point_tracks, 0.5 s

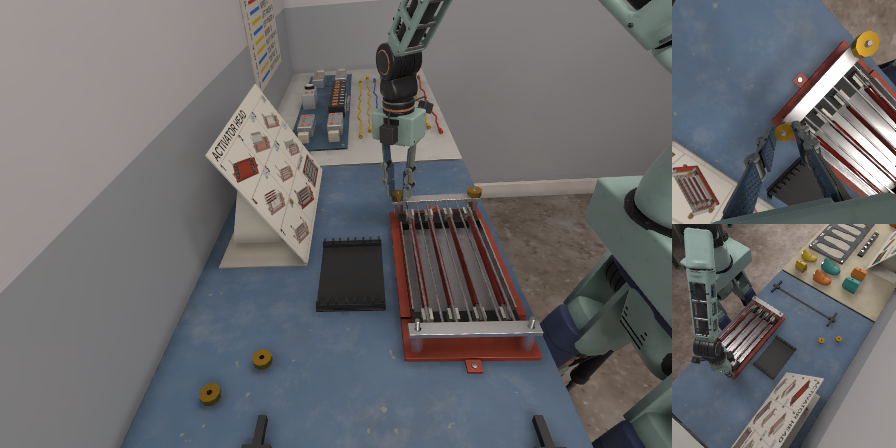R 141 -80 930, 9 82 57, 80 28 -52, 30. Base. Camera 564, -8 -81 -57
0: (397.5, 138.0, 0.862)
1: (387.8, 184.9, 0.943)
2: (407.4, 190.2, 0.917)
base: (0.000, 0.000, 0.000)

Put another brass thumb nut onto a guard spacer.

0: (396.8, 136.5, 0.860)
1: (385.2, 183.1, 0.945)
2: (408.7, 189.5, 0.913)
